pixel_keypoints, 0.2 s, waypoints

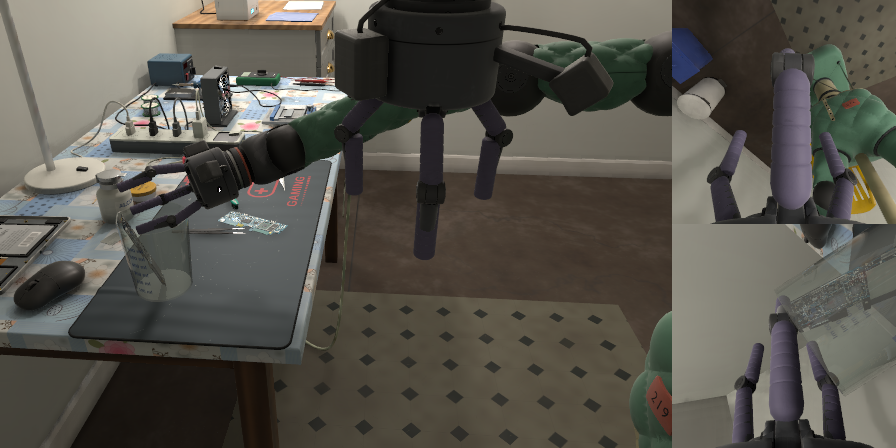R -293 -24 799, -89 38 -26, 18 81 56, 62. L 62 -8 406, 1 86 50, 8 -50 86, 102. Camera 528, 0 -87 -50

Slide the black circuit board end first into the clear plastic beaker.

R377430500289437498312510501 L595236501578430500586550500
